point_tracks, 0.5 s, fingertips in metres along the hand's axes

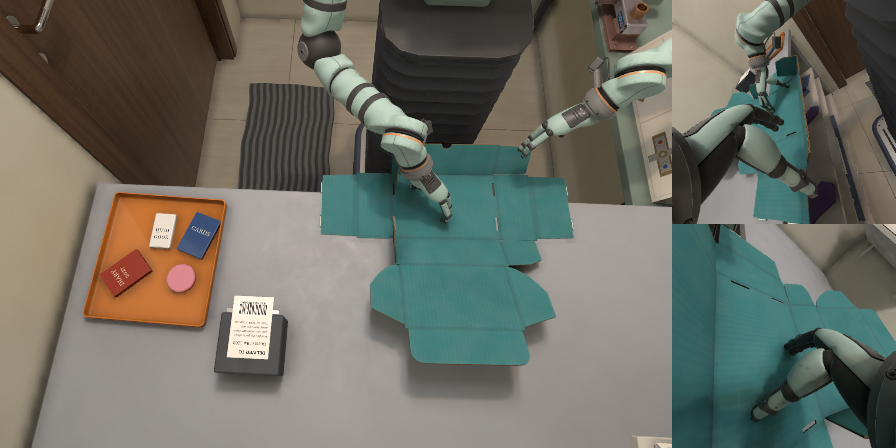R 205 -49 984, 1 32 95, 69 68 -23, 81, tips 13 -11 103, 18 89 104, 3 90 105. L 435 -172 939, -4 35 93, 91 -38 18, 81, tips 13 11 103, 18 -89 104, 3 -90 105. Base. Camera 1779, -1 -33 -94
0: (439.8, 178.0, 0.871)
1: (411.3, 185.4, 0.996)
2: (445.2, 216.0, 0.973)
3 thumb: (0.013, -0.011, 0.103)
4 index: (0.018, 0.089, 0.104)
5 middle: (0.003, 0.090, 0.105)
10: (572.5, 106.9, 0.827)
11: (561.5, 132.8, 0.948)
12: (522.0, 149.3, 0.930)
13 thumb: (0.013, 0.011, 0.103)
14 index: (0.018, -0.089, 0.104)
15 middle: (0.003, -0.090, 0.105)
base: (0.000, 0.000, 0.000)

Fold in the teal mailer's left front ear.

0: (438.1, 179.6, 0.883)
1: (408.8, 185.6, 1.008)
2: (441.9, 216.3, 0.987)
3 thumb: (0.013, -0.010, 0.103)
5 middle: (0.004, 0.089, 0.106)
10: (572.7, 90.7, 0.871)
11: (563.9, 113.9, 0.992)
12: (528.1, 134.6, 0.976)
